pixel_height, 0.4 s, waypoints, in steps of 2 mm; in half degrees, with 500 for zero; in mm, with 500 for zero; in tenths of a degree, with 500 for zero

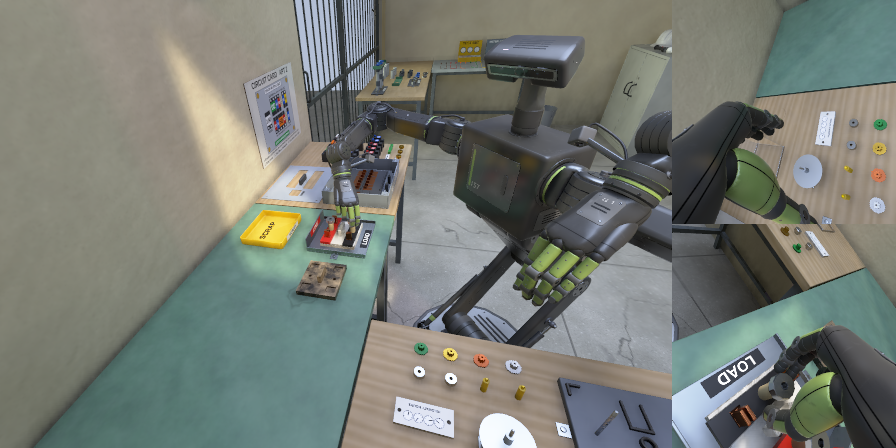R 4 607 879, -1 100 0, 17 0 -99, 36, tips 15 21 124, 24 72 125, 6 72 126, -10 40 66, -22 39 59. L 298 365 346, 0 100 0, 93 0 36, 96, tips 15 12 123, 21 -106 124, 4 -106 125, -13 -107 122, -28 -104 102. Base. Camera 1537, -5 58 81, 100 8 0

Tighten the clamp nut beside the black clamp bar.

R351218465501404500501t500500500i500500500m500500500r500500500l500500500 L552273586500500500500
